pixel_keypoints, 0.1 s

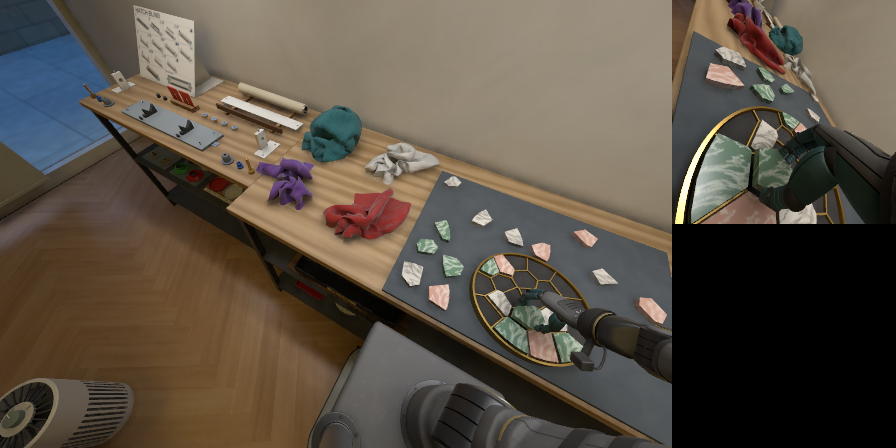R 445 207 560, 0 57 82, -15 -81 56, 41, tips 13 12 104, 18 67 105, 4 66 105. Base. Camera 636, 0 -57 -82

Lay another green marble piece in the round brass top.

R730600519699648509686618500t500511499i500493499m500497499 B500500500
